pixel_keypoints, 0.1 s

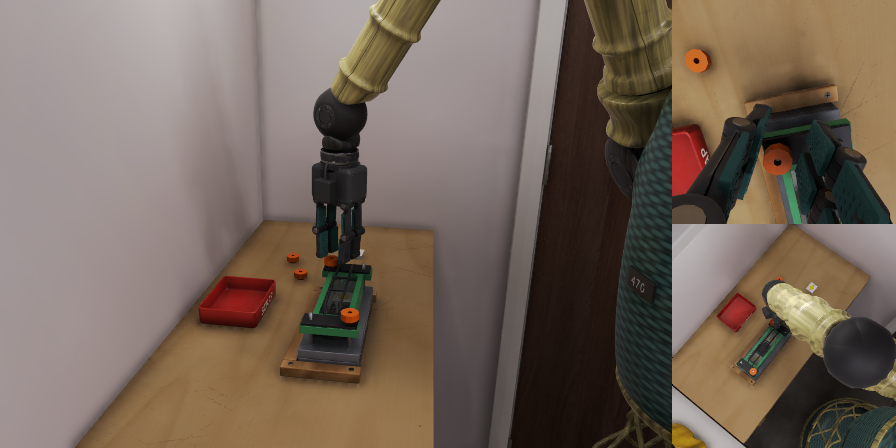R 4 40 1016, -1 94 33, 80 21 -56, 34. Camera 1364, 1 -94 -34

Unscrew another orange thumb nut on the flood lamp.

R502436500493532495510539505
